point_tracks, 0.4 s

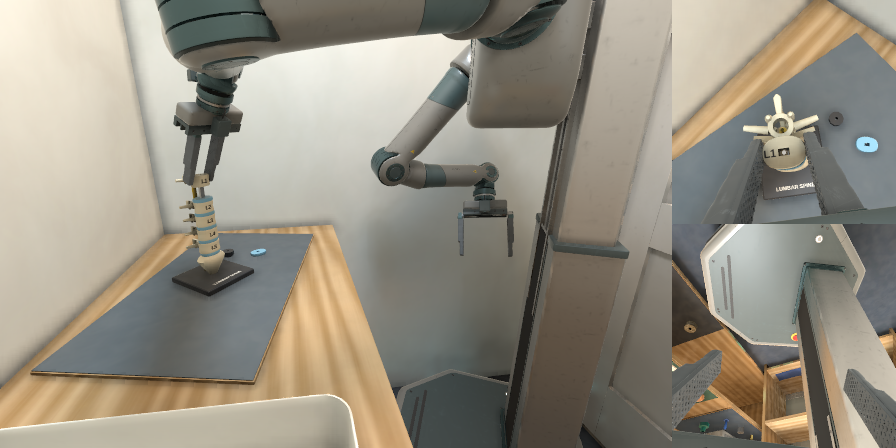R 471 89 1062, -8 97 -23, 92 -1 -39, 128. L -310 -108 761, -38 77 52, 54 -27 80, 42. Base. Camera 1192, -2 -95 -31
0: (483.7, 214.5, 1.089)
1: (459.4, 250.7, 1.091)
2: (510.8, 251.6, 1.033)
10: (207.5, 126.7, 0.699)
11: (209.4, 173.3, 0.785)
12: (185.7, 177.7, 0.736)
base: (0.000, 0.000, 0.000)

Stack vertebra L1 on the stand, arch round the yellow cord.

0: (483.7, 214.5, 1.089)
1: (459.4, 250.7, 1.091)
2: (510.7, 251.6, 1.033)
10: (208.4, 132.8, 0.703)
11: (208.4, 178.8, 0.785)
12: (188.7, 182.7, 0.744)
